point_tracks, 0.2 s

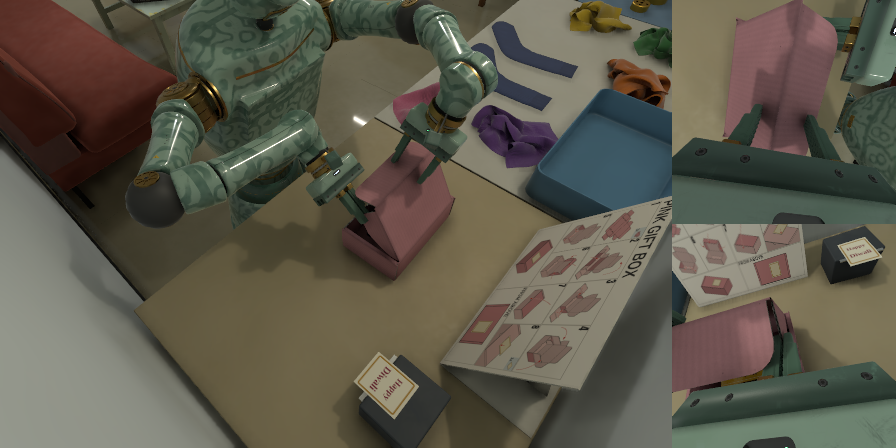R 57 -16 800, 61 77 18, -68 63 -38, 2. L 152 -117 802, -32 57 75, -74 -65 18, 59. Base. Camera 1597, -3 -57 -82
0: (326.7, 169.0, 0.778)
1: (366.0, 212.0, 0.804)
2: (359.1, 218.6, 0.796)
10: (439.2, 121.3, 0.712)
11: (394.1, 154.3, 0.809)
12: (423.8, 178.2, 0.795)
base: (0.000, 0.000, 0.000)

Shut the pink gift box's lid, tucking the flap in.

0: (325.5, 170.0, 0.777)
1: (366.8, 211.0, 0.806)
2: (356.3, 221.3, 0.793)
10: (439.2, 122.0, 0.713)
11: (394.4, 155.3, 0.810)
12: (424.2, 178.9, 0.796)
